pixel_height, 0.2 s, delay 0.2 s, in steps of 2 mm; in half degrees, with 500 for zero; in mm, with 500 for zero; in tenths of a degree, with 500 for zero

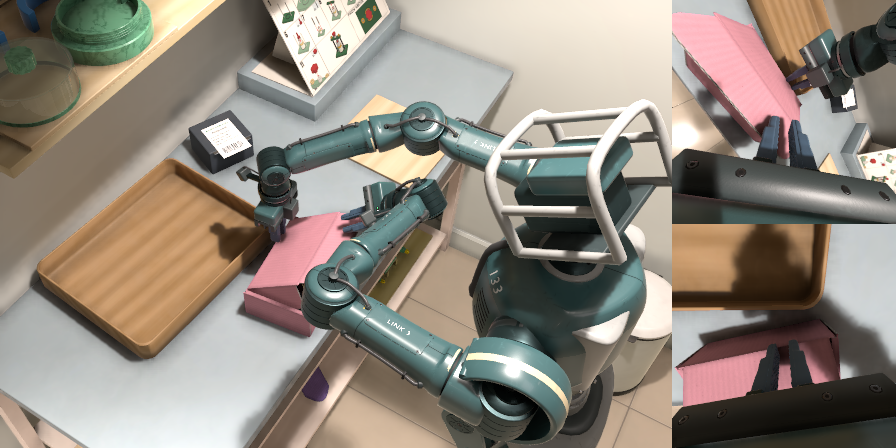R -106 1344 1073, 0 100 0, 40 0 92, 14. L 44 1236 1013, -66 69 29, -15 -50 85, 14. Base. Camera 2290, 1 77 63, 100 -1 0

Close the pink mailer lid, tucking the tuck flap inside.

R278233471500500500501 L362220533498497498500 B500500500
